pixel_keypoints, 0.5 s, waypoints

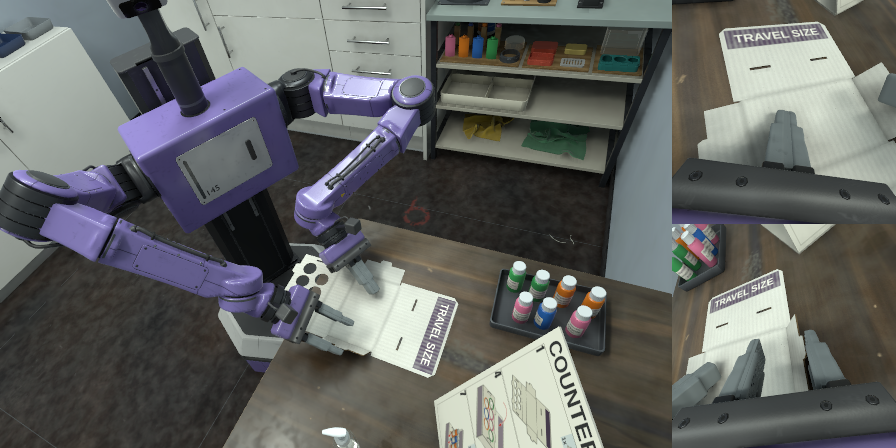R 8 211 794, 86 46 22, -38 86 -34, 46. L 75 134 887, 59 81 1, -76 56 -32, 0. Base. Camera 777, -17 -65 -74

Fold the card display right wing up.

R457607523516623523508659528 L503530506532602509541591511 B500500500
